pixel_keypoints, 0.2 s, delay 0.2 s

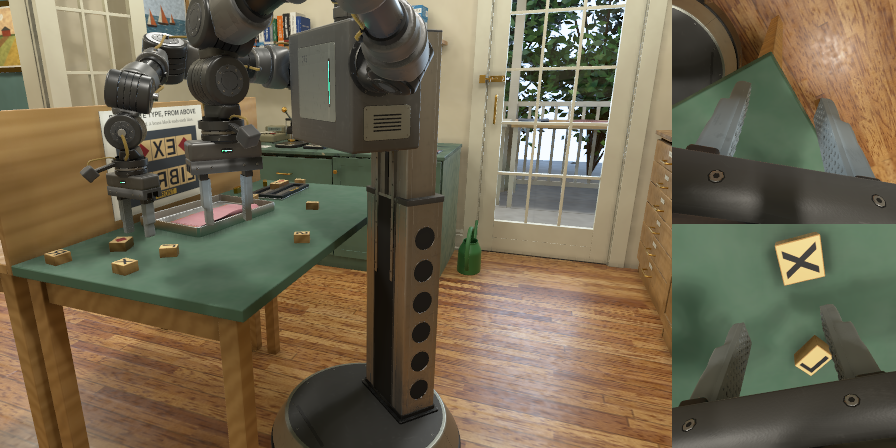R -423 11 1026, 1 96 28, -88 -13 47, 55. L -175 -15 774, 1 96 28, -90 13 -42, 51. Base. Camera 384, -1 -96 -28

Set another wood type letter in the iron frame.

R283445494 L387374500 B500500500
